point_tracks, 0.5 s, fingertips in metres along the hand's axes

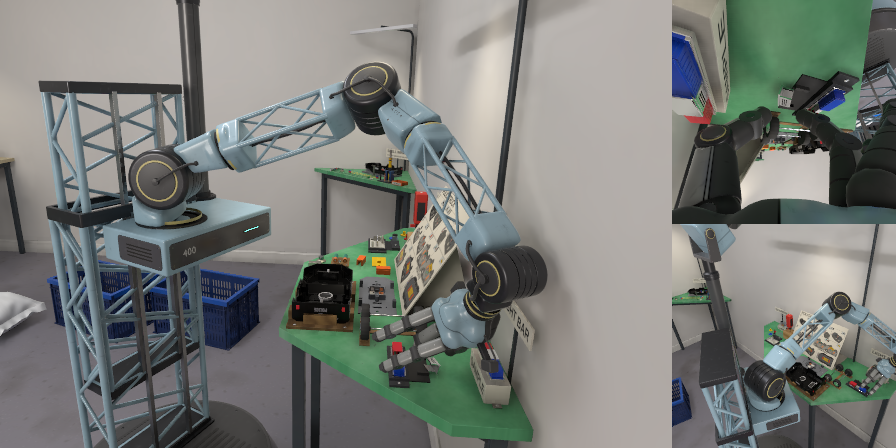R 205 249 909, -22 62 75, -96 0 -28, 33, tips 0 -29 176, 30 124 157, 0 27 178, -30 125 157. Camera 545, 2 -96 -28
0: (463.7, 320.2, 0.819)
1: (449.5, 347.1, 0.917)
2: (425.8, 349.0, 0.902)
3 thumb: (0.000, -0.029, 0.176)
4 index: (0.030, 0.124, 0.157)
5 middle: (0.000, 0.027, 0.178)
6 ring: (-0.030, 0.125, 0.157)

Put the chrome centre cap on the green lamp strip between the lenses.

0: (457.3, 331.5, 0.837)
1: (443.2, 356.8, 0.934)
2: (420.9, 358.7, 0.920)
3 thumb: (0.000, -0.028, 0.176)
4 index: (0.030, 0.125, 0.157)
5 middle: (0.000, 0.026, 0.178)
6 ring: (-0.030, 0.125, 0.156)
